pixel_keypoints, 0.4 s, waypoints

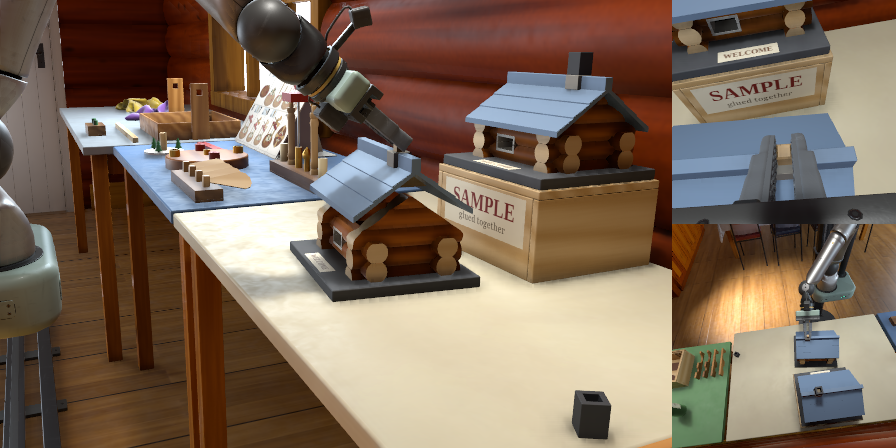R 84 -114 927, 74 55 38, 29 24 -92, 11. Base. Camera 317, 1 -97 -25

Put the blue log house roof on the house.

R495294501559376496564378507 B500500500
